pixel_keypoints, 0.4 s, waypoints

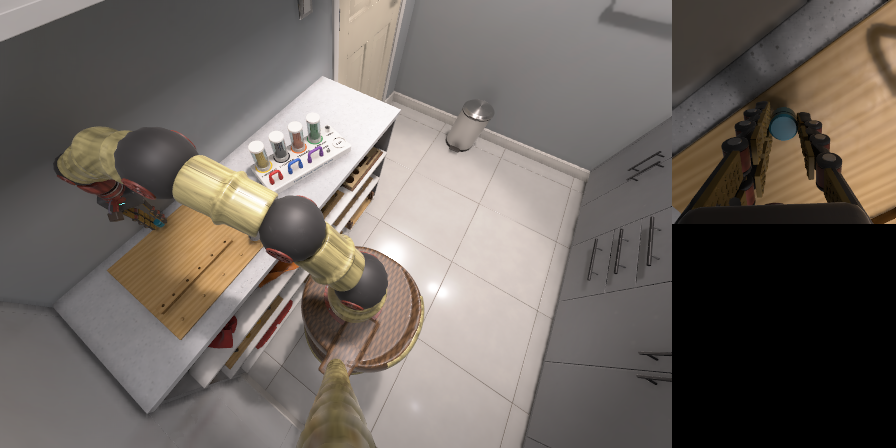R -633 -12 821, 0 45 89, 92 -34 18, 25. Base. Camera 795, 1 -45 -89

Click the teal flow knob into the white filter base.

R301413394324455406335447410 B500500500
